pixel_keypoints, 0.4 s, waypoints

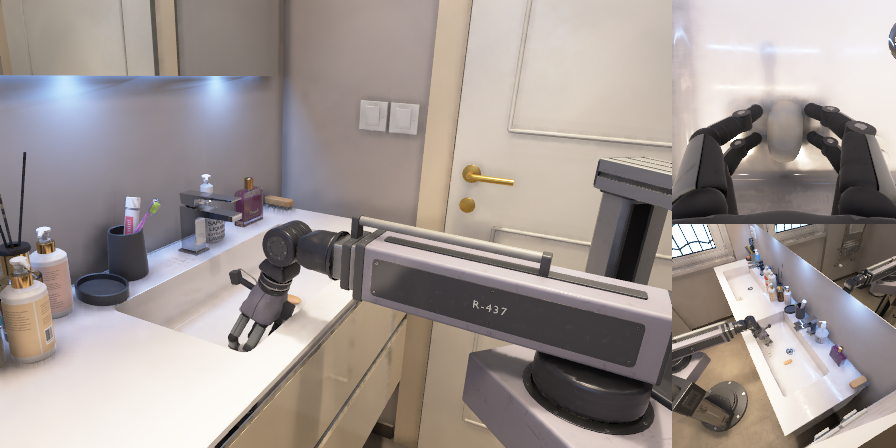R -167 240 942, -34 84 42, 40 -27 88, 46, tips 18 -31 146, 18 31 147, -18 35 146, -18 -36 146. Camera 1260, 5 -95 -31

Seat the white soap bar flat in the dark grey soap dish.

R432611499408690509422672491t500509499i500487498m500494500r500507500
